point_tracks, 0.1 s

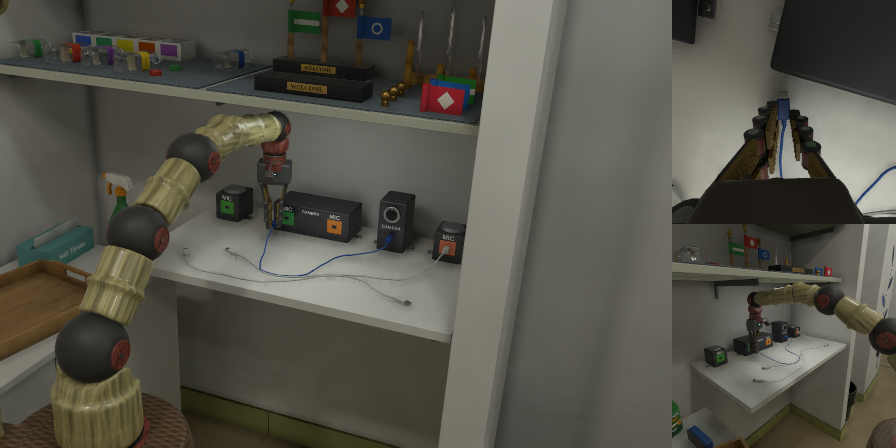R -176 -10 1947, -5 90 43, 100 6 -2, 15. Base. Camera 770, 5 -93 -37
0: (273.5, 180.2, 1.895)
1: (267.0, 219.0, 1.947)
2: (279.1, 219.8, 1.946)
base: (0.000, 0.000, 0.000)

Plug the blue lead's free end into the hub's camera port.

0: (287.3, 181.3, 1.884)
1: (283.7, 220.3, 1.937)
2: (290.5, 221.3, 1.933)
